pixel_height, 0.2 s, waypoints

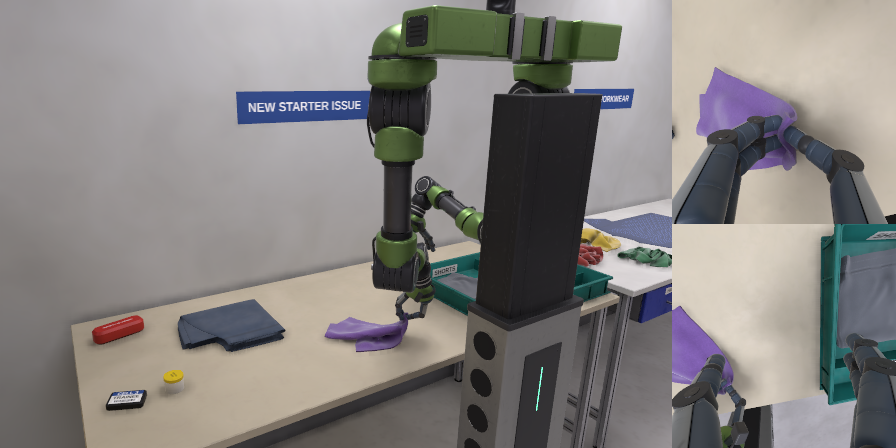R 283 587 1650, 10 99 11, 85 -14 50, 126, tips 0 -75 146, 12 74 146, -12 74 147. L 229 737 1458, -34 89 30, 89 41 -21, 0, tips 0 8 143, 12 -10 145, -12 -7 144. Base. Camera 815, 0 28 96, 100 0 0

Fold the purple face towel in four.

R414252228i500500500m500500500 L411321060494501503500t500486493i500513494m500510495 B500500500
